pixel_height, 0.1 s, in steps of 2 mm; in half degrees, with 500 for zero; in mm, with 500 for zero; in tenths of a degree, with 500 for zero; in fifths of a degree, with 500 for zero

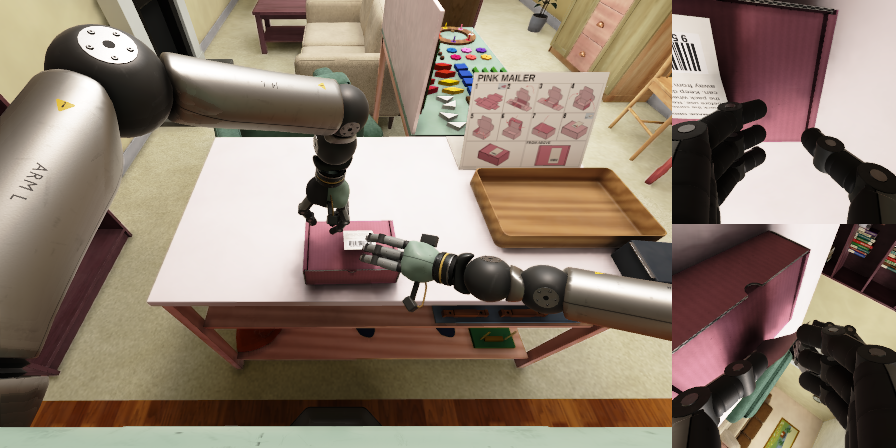R 83 545 351, -75 42 51, -58 -79 -21, 25, tips 0 -23 145, 23 19 146, 0 20 147, -23 19 146. L -32 549 441, -13 99 3, -99 -13 -3, 29, tips 0 24 145, 23 -23 147, 0 -23 147, -23 -22 146. Base. Head 0 52. Camera 1485, 0 79 62, 100 0 0

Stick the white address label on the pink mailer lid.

R372253464500499500501t500500500i500500500m500501500r500500500 L322220468500500500501t500500500i500500500m500500500r500500500 B500500500 E500500
